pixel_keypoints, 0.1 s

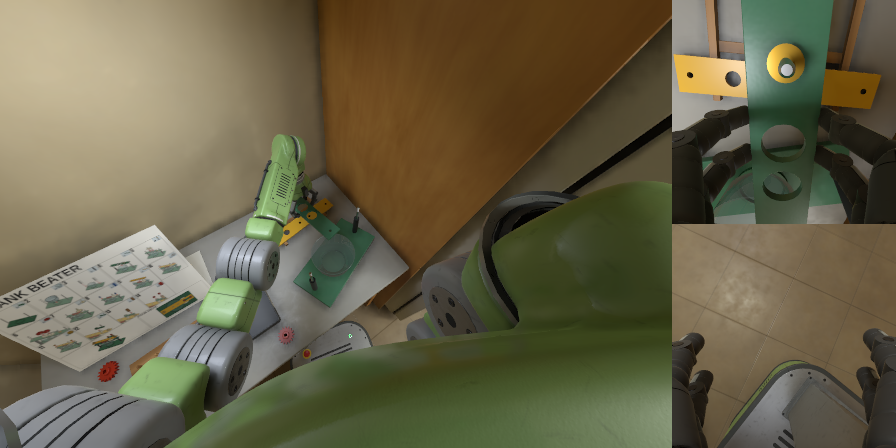R 313 691 866, 37 69 62, -49 71 -50, 126, tips 18 -74 147, 18 74 147, -18 74 147, -18 -74 147. L -124 -64 804, 0 50 87, 69 -63 36, 49, tips 19 32 146, 18 -33 146, -18 -33 146, -18 32 146. Base. Head -20 60. Camera 1660, 0 -50 -87

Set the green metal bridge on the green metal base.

R574754500i500500500m500500500r500500500 L467436483477465479464475492t500471490i500541484m500541483r500459483 B500500500
